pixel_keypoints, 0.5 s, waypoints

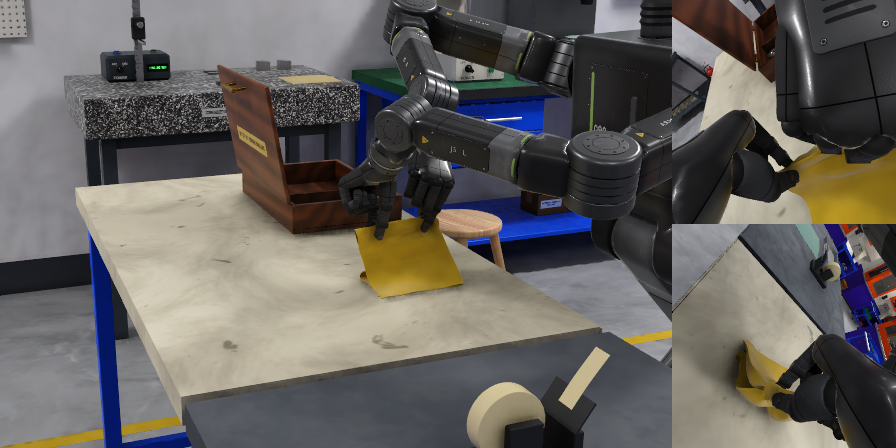R 148 -2 1580, -27 94 22, 18 27 -94, 0, tips 13 38 125, 17 53 126, 7 45 63, -10 43 56, -22 42 51. L 63 9 1550, 0 96 28, 51 24 -83, 0, tips 16 -36 125, 17 -51 125, 7 -45 63, -10 -43 56, -22 -42 51. Base. Camera 535, 0 -96 -28

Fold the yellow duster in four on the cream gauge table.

R589428548567522547570527548t503514496i502486495m500500500r500500500l500500500 L522433549524536549518531548t499486496i502513495m500500500r500500500l501500500 B500500500
